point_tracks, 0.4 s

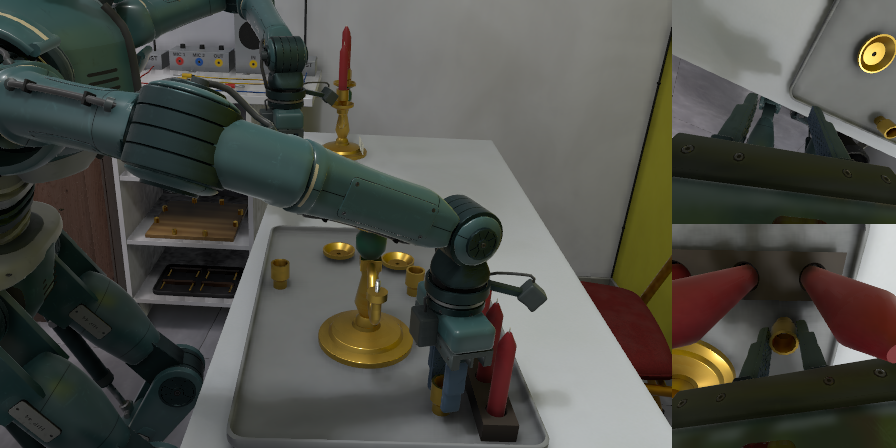R 127 195 748, -3 91 42, 24 41 -88, 30. L -93 -98 1170, -3 91 41, 21 41 -89, 60. Base. Camera 519, 4 -91 -41
0: (453.8, 302.0, 0.698)
1: (434.7, 376.0, 0.770)
2: (451.2, 403.2, 0.727)
10: (284.7, 105.1, 1.120)
11: (287.8, 177.1, 1.134)
12: (281.6, 162.4, 1.205)
base: (0.000, 0.000, 0.000)

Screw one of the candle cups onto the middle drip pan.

0: (455.3, 290.0, 0.692)
1: (436.0, 368.1, 0.760)
2: (452.3, 389.9, 0.725)
